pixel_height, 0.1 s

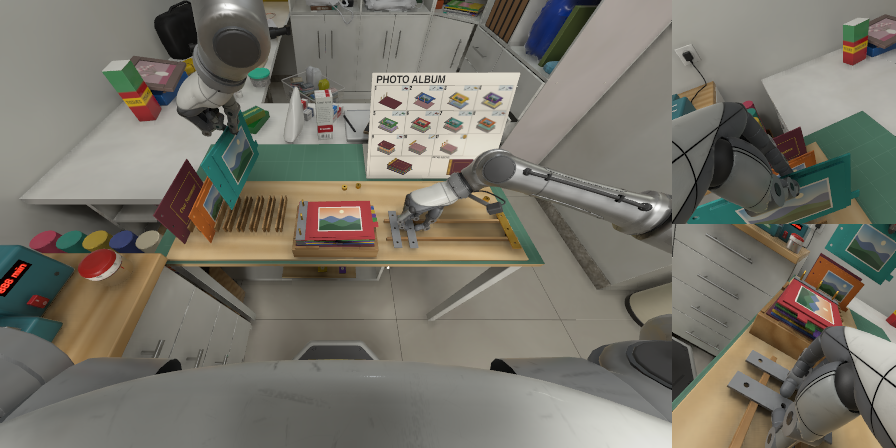R 206 516 344, -13 98 -12, -99 -13 2, 6, tips 17 35 122, 19 66 124, 7 48 71, -11 45 63. L -219 265 422, 3 94 33, 100 -1 -5, 0, tips 18 -44 134, 18 -59 135, 7 -48 69, -11 -45 61. Base. Head 0 55. Camera 541, 0 82 57, 100 0 0

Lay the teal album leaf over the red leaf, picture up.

R410228024500500500494t500503499i501495497m500500500r500500501 L238121292485516484500t503472487i505528485m500499499r500499499 B500500500 E500500
